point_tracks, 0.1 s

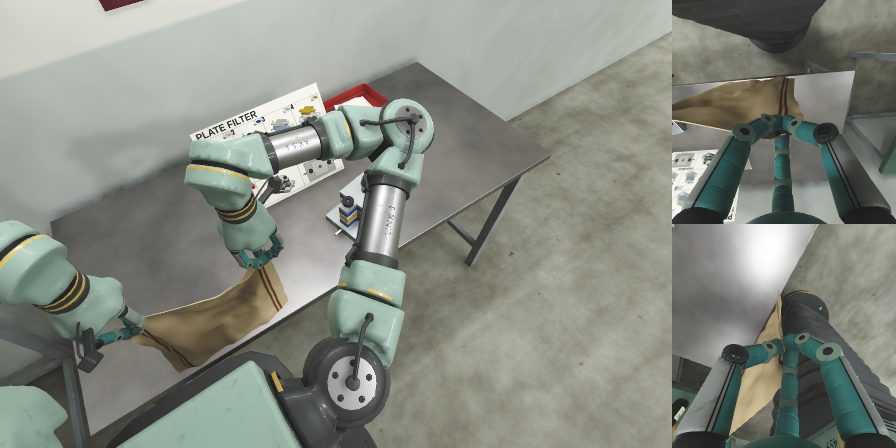R -141 62 654, 5 57 82, 54 68 -50, 2, tips 0 -8 145, 10 1 146, 4 7 142. L -350 178 587, 5 57 82, -54 71 -46, 0, tips 0 5 147, 5 -3 147, -9 -8 146. Base. Camera 913, -5 -57 -82
0: (242.7, 219.4, 0.556)
1: (257.5, 251.9, 0.660)
2: (262.4, 260.2, 0.649)
3: (0.000, -0.008, 0.145)
4: (0.010, 0.001, 0.146)
5: (0.004, 0.007, 0.142)
10: (81.5, 301.2, 0.488)
11: (122.9, 333.5, 0.582)
12: (132.4, 323.4, 0.591)
13: (0.000, 0.005, 0.147)
14: (0.005, -0.003, 0.147)
15: (-0.009, -0.008, 0.146)
base: (0.000, 0.000, 0.000)

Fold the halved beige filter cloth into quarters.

0: (248.7, 230.0, 0.552)
1: (258.1, 253.6, 0.666)
2: (272.4, 277.6, 0.636)
3: (0.000, 0.020, 0.124)
4: (-0.027, -0.016, 0.111)
5: (0.030, -0.017, 0.111)
10: (86.8, 314.7, 0.485)
11: (116.4, 357.5, 0.568)
12: (147.3, 323.0, 0.599)
13: (0.000, -0.026, 0.122)
14: (-0.032, 0.018, 0.108)
15: (0.026, 0.015, 0.112)
